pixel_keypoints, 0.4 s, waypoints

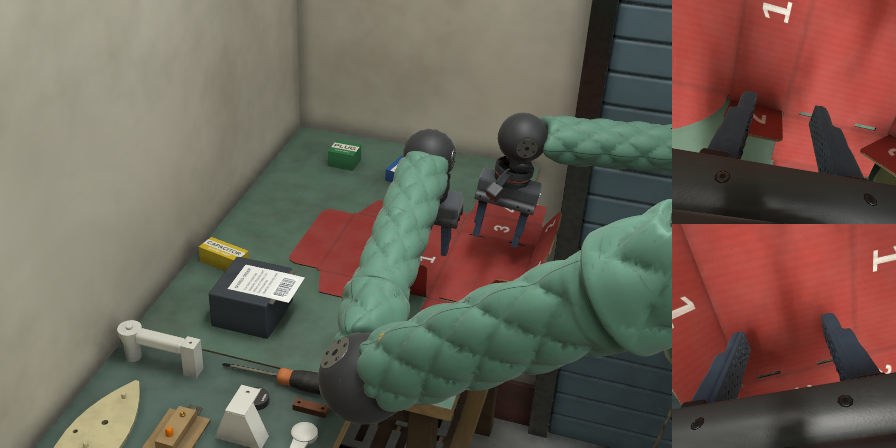R 304 20 1849, -14 83 54, -94 -28 20, 63. L 169 37 1771, 6 73 68, 94 19 -29, 48. Camera 1902, 0 -84 -55

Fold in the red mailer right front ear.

R720414512706501513679483507 L617443503643534493586516500
